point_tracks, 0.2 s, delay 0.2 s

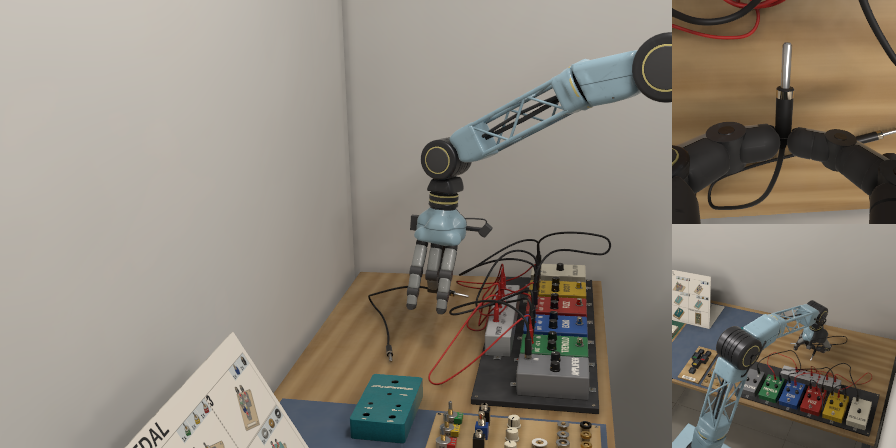R 211 135 1786, -4 97 24, -33 22 -92, 5, tips 0 -15 158, 30 94 176, 0 13 160, -30 95 176. Base. Camera 722, -5 -96 -27
0: (440.2, 232.3, 1.756)
1: (437.4, 286.1, 1.797)
2: (434.8, 289.5, 1.774)
3: (0.000, -0.015, 0.158)
4: (0.030, 0.094, 0.176)
5: (0.000, 0.013, 0.160)
6: (-0.030, 0.095, 0.176)
base: (0.000, 0.000, 0.000)

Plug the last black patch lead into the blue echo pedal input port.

0: (475.6, 247.0, 1.751)
1: (453.6, 295.7, 1.798)
2: (452.3, 298.7, 1.780)
3: (0.000, -0.009, 0.154)
5: (0.000, 0.003, 0.155)
6: (-0.030, 0.096, 0.176)
